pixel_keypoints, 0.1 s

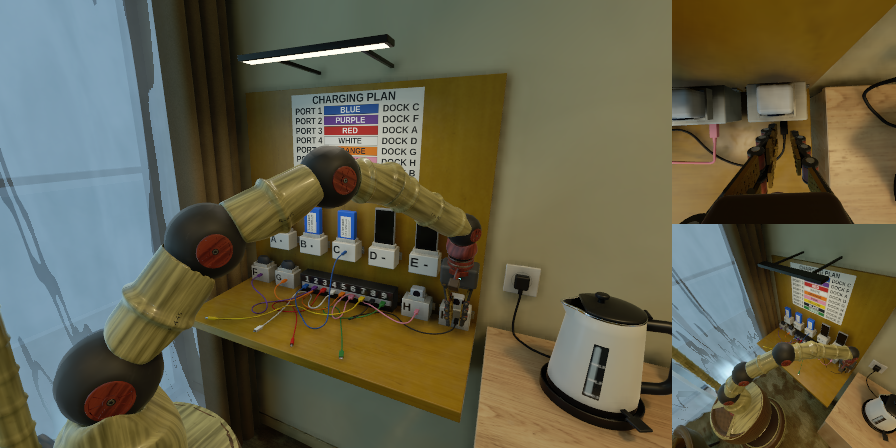R 339 265 929, 9 90 42, 89 12 -44, 20. Base. Camera 552, 0 -97 -26

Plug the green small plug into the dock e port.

R621572477611624478626629478
